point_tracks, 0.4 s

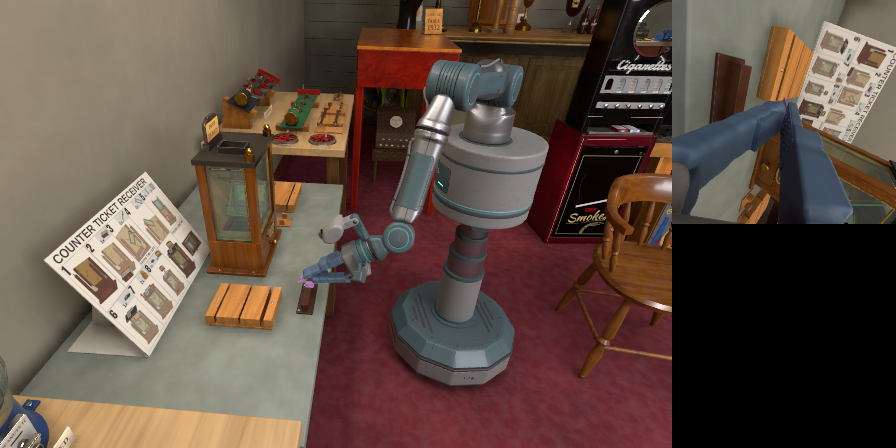R -69 128 1024, -89 40 23, -46 -78 -42, 1. Base. Camera 743, 2 -85 -52
0: (350.4, 255.5, 0.996)
1: (310.1, 276.3, 1.029)
2: (306.0, 270.2, 1.020)
base: (0.000, 0.000, 0.000)

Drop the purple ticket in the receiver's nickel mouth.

0: (336.0, 202.9, 1.002)
1: (302.6, 236.0, 1.022)
2: (297.2, 230.6, 1.016)
